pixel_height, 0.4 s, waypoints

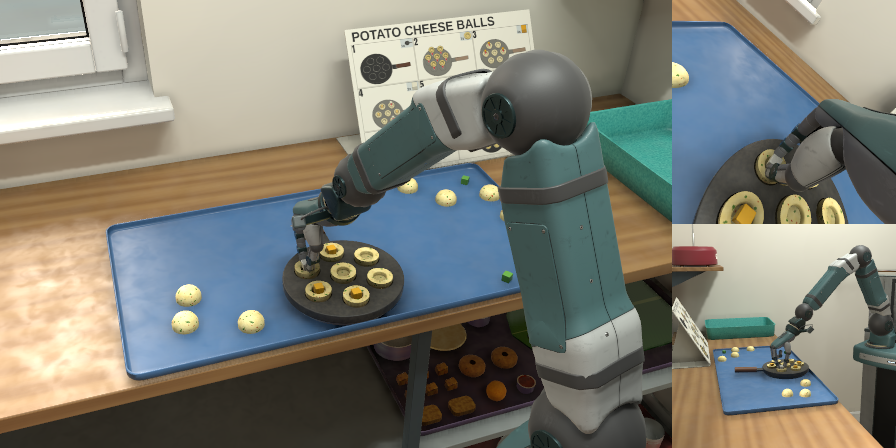R -42 721 943, -10 99 -4, -40 0 91, 4, tips 15 32 124, 16 57 126, 7 45 65. Base. Camera 775, 0 57 82, 100 -1 0

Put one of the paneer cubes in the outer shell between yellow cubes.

R305257054500500500514t500490500i499513499m500499503 B500500500
